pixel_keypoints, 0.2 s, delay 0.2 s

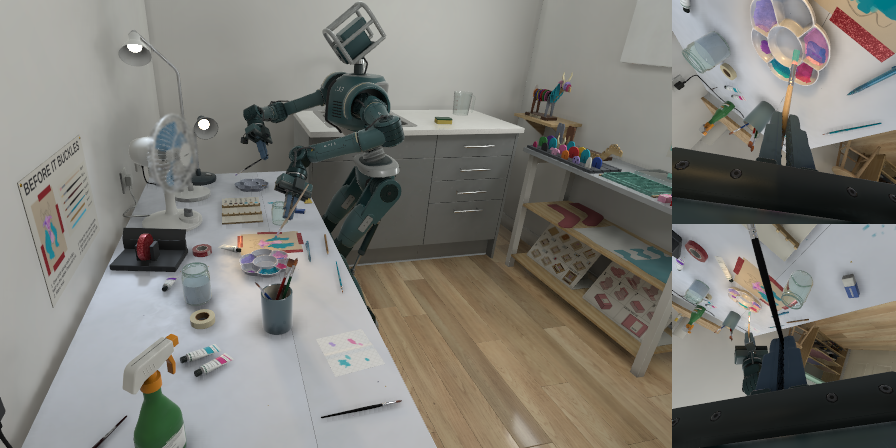R -278 -263 1675, 29 88 -38, 47 22 86, 3. L -148 -28 1343, -15 91 -38, 83 32 45, 7. Base. Camera 685, 3 -91 -42

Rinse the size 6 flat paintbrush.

R421347548426382553428383547 L461400531457452551453451555 B500500500
